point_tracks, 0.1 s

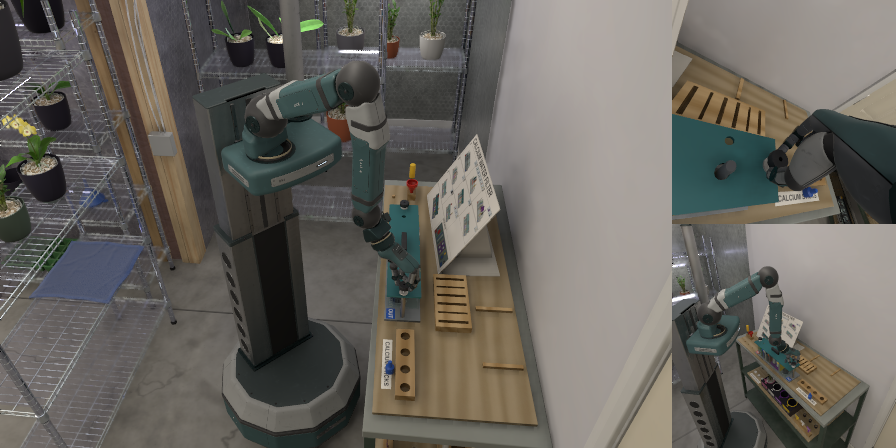R 188 167 1506, 4 78 62, 80 34 -49, 13, tips 15 27 124, 15 67 125, 6 45 63. Base. Camera 1236, -3 -77 -63
0: (404.9, 250.9, 1.431)
1: (398.1, 281.1, 1.514)
2: (408.6, 286.0, 1.498)
3: (0.015, 0.027, 0.124)
4: (0.015, 0.067, 0.125)
5: (0.006, 0.045, 0.063)
base: (0.000, 0.000, 0.000)

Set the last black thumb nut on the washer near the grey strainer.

0: (404.8, 250.9, 1.431)
1: (400.2, 282.1, 1.511)
2: (406.4, 285.0, 1.501)
3: (0.015, 0.033, 0.123)
4: (0.016, 0.060, 0.124)
5: (0.006, 0.044, 0.063)
base: (0.000, 0.000, 0.001)
